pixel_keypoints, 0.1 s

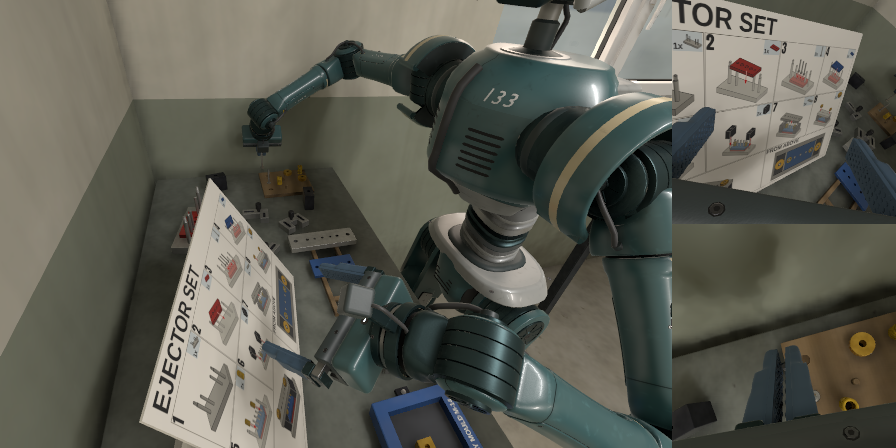R -237 -231 1086, -22 27 94, 97 -7 25, 5. L -39 103 419, -75 -5 66, 51 -68 53, 110. Base. Camera 1424, 7 -81 -58

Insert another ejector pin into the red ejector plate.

R423355469416387469421385469 L550662500 B500500500
